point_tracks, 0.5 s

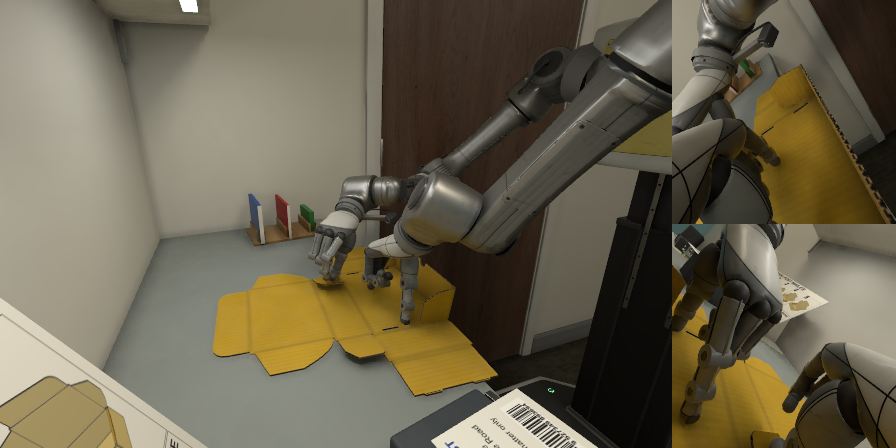R -15 107 659, -27 96 -9, -29 -17 -94, 15, tips 16 28 123, 18 72 124, 7 47 78, -11 43 71. L 95 136 616, -7 95 30, 43 30 -85, 72, tips 9 10 132, 16 -111 134, 7 -47 80, -11 -44 71. Base. Camera 343, -2 -95 -32
0: (344.0, 219.0, 0.671)
1: (330.3, 278.1, 0.676)
2: (324.7, 277.7, 0.643)
3: (0.016, 0.028, 0.123)
4: (0.018, 0.072, 0.124)
5: (0.007, 0.047, 0.078)
6: (-0.011, 0.043, 0.071)
10: (395.3, 235.5, 0.580)
11: (402.7, 310.5, 0.577)
12: (373.9, 285.7, 0.656)
13: (0.009, 0.010, 0.132)
14: (0.016, -0.111, 0.134)
15: (0.007, -0.047, 0.080)
16: (-0.011, -0.044, 0.071)
base: (0.000, 0.000, 0.000)

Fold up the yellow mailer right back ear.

0: (343.9, 220.9, 0.673)
1: (329.9, 279.8, 0.678)
2: (324.0, 279.3, 0.643)
3: (0.016, 0.027, 0.123)
4: (0.017, 0.072, 0.124)
5: (0.007, 0.047, 0.081)
6: (-0.011, 0.044, 0.072)
10: (395.3, 242.3, 0.582)
11: (400.8, 314.8, 0.585)
12: (376.7, 293.8, 0.651)
13: (0.010, 0.006, 0.133)
14: (0.020, -0.098, 0.137)
15: (0.006, -0.047, 0.080)
